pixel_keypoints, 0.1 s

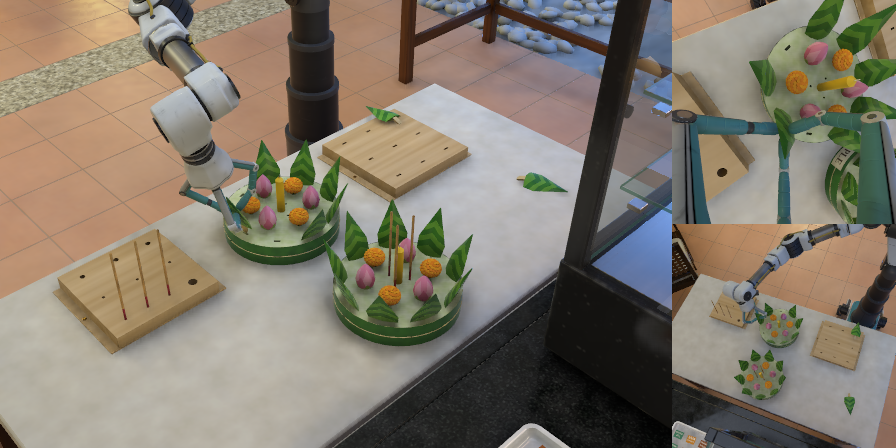R -182 -8 1581, 24 56 80, 94 6 -33, 12, tips 0 -12 167, 11 7 167, -10 6 166. Base. Camera 1056, -1 -78 -62

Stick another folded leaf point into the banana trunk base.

R382438502398495501408495503t500501500i495497497m502501500 B500500500
